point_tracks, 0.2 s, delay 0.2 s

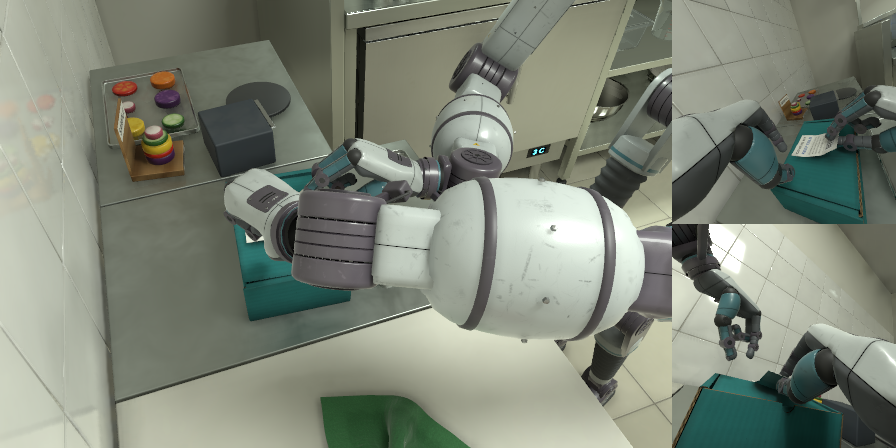R -37 -32 836, -86 48 18, -50 -71 -50, 0, tips 22 51 152, 25 67 154, 9 55 79. L -92 16 742, -11 41 90, 73 66 -21, 13, tips 21 -35 154, 23 -81 155, 8 -54 93. Base. Camera 670, -1 -71 -71
0: (380.3, 161.6, 0.814)
1: (313.6, 206.5, 0.841)
2: (306.6, 196.8, 0.831)
3: (0.022, 0.051, 0.152)
4: (0.025, 0.067, 0.154)
5: (0.009, 0.055, 0.079)
10: (265.7, 193.0, 0.633)
11: (274.2, 243.0, 0.738)
12: (256.8, 226.7, 0.745)
13: (0.021, -0.035, 0.154)
14: (0.023, -0.081, 0.155)
15: (0.008, -0.054, 0.093)
base: (0.000, 0.000, 0.000)

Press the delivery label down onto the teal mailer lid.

0: (379.8, 161.4, 0.813)
1: (313.2, 206.5, 0.840)
2: (306.0, 196.6, 0.830)
3: (0.023, 0.057, 0.150)
4: (0.026, 0.059, 0.151)
5: (0.009, 0.056, 0.078)
10: (261.8, 190.4, 0.638)
11: (270.8, 240.5, 0.743)
12: (253.5, 224.2, 0.750)
13: (0.021, -0.034, 0.154)
14: (0.022, -0.081, 0.155)
15: (0.008, -0.055, 0.093)
